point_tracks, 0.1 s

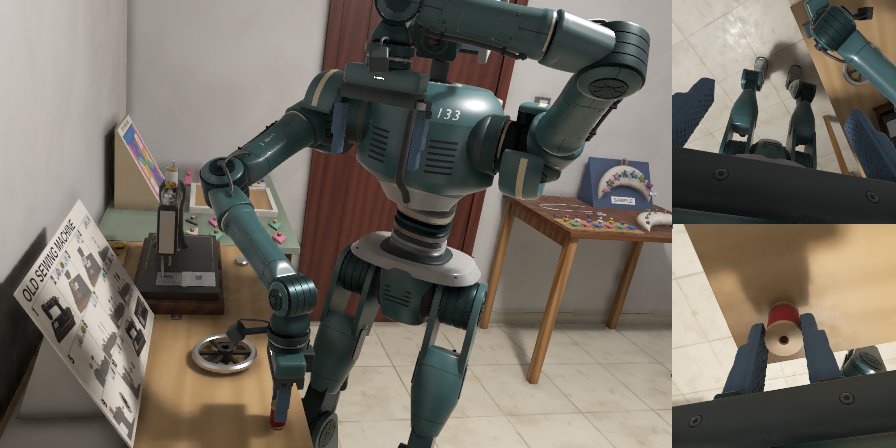R -95 309 952, -13 94 31, -22 -34 92, 28. L 56 -103 818, -13 94 32, -88 -26 40, 110. Base. Camera 641, 13 -94 -32
0: (286.1, 344.1, 0.914)
1: (280.3, 415.4, 0.930)
2: (276.7, 397.3, 0.974)
10: (386.7, 67.0, 0.780)
11: (334.2, 142.9, 0.844)
12: (415.5, 161.3, 0.792)
base: (0.000, 0.000, 0.000)

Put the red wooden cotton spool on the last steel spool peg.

0: (285.7, 344.1, 0.914)
1: (279.5, 413.2, 0.935)
2: (276.8, 399.4, 0.969)
10: (386.7, 67.1, 0.780)
11: (334.2, 143.1, 0.844)
12: (415.5, 161.5, 0.792)
